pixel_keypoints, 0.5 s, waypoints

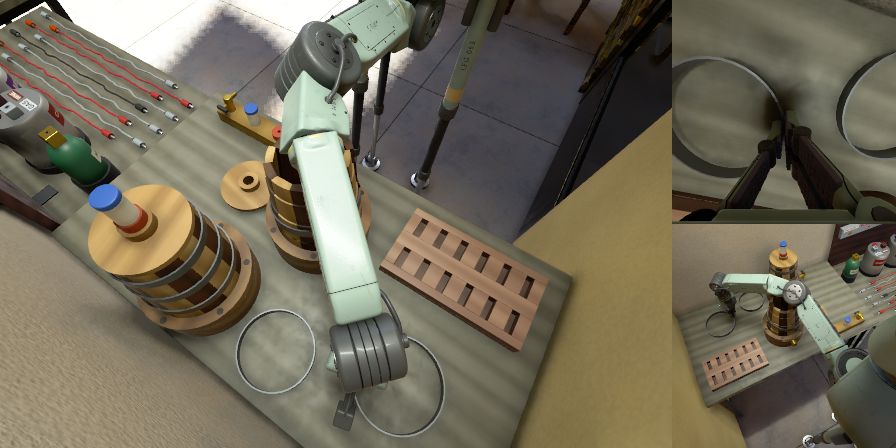R 34 245 566, 1 45 89, -95 -29 15, 2. Base. Camera 652, -1 -45 -89

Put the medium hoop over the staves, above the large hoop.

R486554237499602290488598291 B500500500
